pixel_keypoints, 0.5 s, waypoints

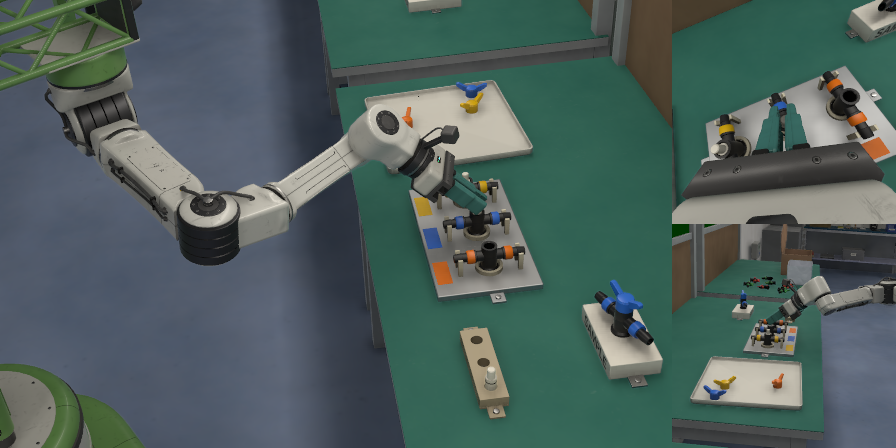R 249 -38 1704, 80 54 26, -15 60 -78, 10. Base. Camera 1886, -8 -80 -60

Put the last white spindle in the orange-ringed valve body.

R586409499639456503639477497
